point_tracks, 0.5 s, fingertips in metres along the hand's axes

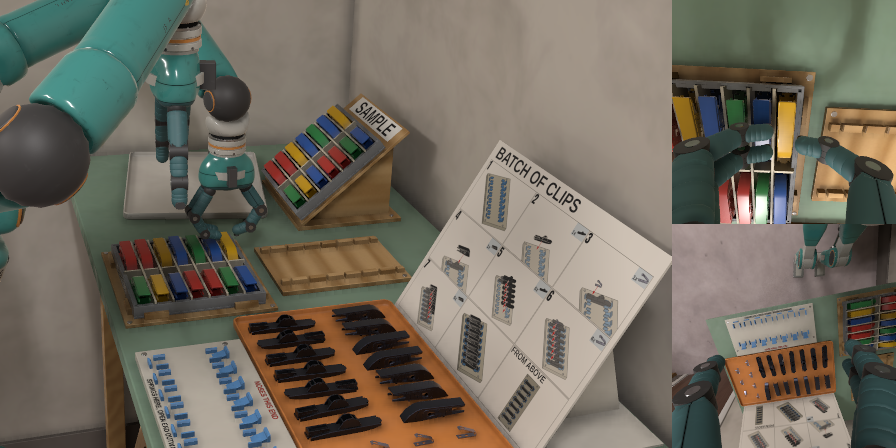R -189 -61 1207, -6 92 40, -20 -40 89, 126, tips 0 -75 146, 12 74 147, -12 74 147. L -181 20 1692, -5 92 39, 94 -9 32, 20, tips 0 19 130, 12 -18 131, -12 -18 131. Base. Camera 1545, 5 -92 -40
0: (173.9, 71.0, 1.160)
1: (178.6, 193.9, 1.142)
2: (170.7, 149.9, 1.272)
3 thumb: (0.000, -0.075, 0.146)
4 index: (0.012, 0.074, 0.147)
5 middle: (-0.012, 0.074, 0.147)
10: (225.8, 166.6, 1.645)
11: (237.1, 234.0, 1.699)
12: (213.1, 236.2, 1.686)
13 thumb: (0.000, 0.019, 0.130)
14 index: (0.012, -0.018, 0.131)
15 middle: (-0.012, -0.018, 0.131)
base: (0.000, 0.000, 0.000)

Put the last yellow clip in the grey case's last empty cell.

0: (173.8, 71.0, 1.160)
1: (178.5, 193.9, 1.142)
2: (170.6, 149.8, 1.272)
10: (226.3, 154.1, 1.636)
11: (237.3, 222.1, 1.690)
12: (213.3, 224.2, 1.677)
14 index: (0.012, -0.019, 0.131)
15 middle: (-0.012, -0.019, 0.131)
